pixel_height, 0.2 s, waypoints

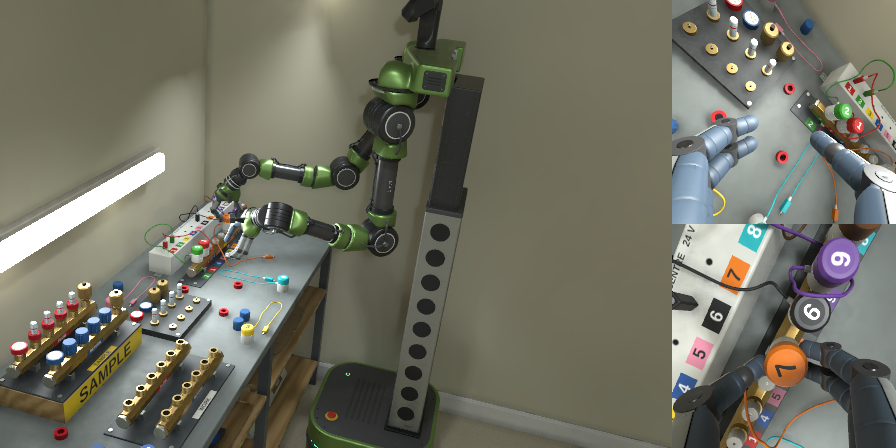R -301 1005 2159, -3 98 19, 95 -3 32, 28, tips 0 -22 144, 12 22 146, -12 22 145. L -233 916 1765, -56 82 14, -33 -37 87, 50, tips 0 34 146, 12 -33 146, -12 -33 147. Base. Camera 1119, 4 41 91, 99 -10 0

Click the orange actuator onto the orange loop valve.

R226222095500500500485t500534483i500467484m500468485 L229246203t500500500i500500500m500500500 B500500500
